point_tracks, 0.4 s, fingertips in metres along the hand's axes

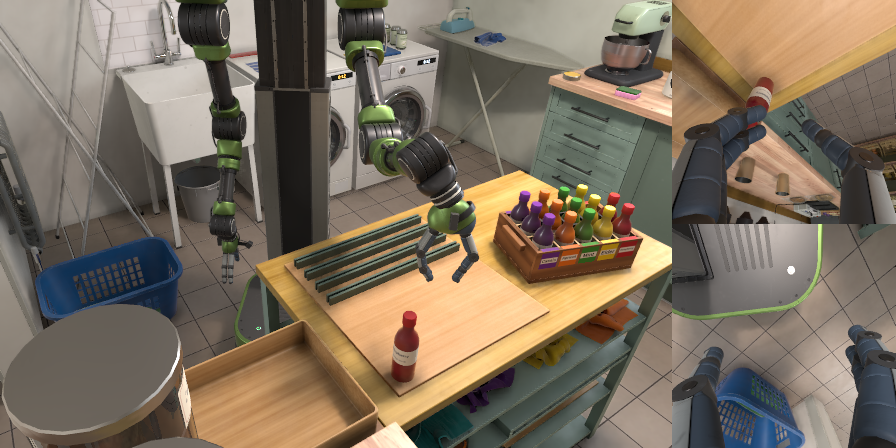R -389 167 1922, -2 88 48, -7 48 -88, 126, tips 0 -75 146, 12 74 147, -12 74 147. L 212 97 1013, -9 95 29, 99 11 -7, 37, tips 0 28 145, 12 -27 147, -12 -26 147. Base. Camera 1731, 1 -83 -56
0: (229.1, 240.0, 1.864)
1: (236.1, 257.0, 1.986)
2: (226.6, 278.6, 1.858)
3 thumb: (0.000, -0.075, 0.146)
4 index: (0.012, 0.074, 0.147)
5 middle: (-0.012, 0.074, 0.147)
10: (450.9, 214.0, 0.979)
11: (456.2, 273.7, 1.011)
12: (427.5, 270.4, 1.015)
13 thumb: (0.000, 0.028, 0.145)
14 index: (0.012, -0.027, 0.147)
15 middle: (-0.012, -0.026, 0.147)
base: (0.000, 0.000, 0.000)

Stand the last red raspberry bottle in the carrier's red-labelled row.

0: (229.1, 240.0, 1.864)
1: (236.2, 257.1, 1.986)
2: (226.7, 278.6, 1.858)
10: (424.5, 239.9, 0.935)
11: (427.4, 303.6, 0.960)
12: (397.7, 296.5, 0.972)
15 middle: (-0.012, -0.025, 0.147)
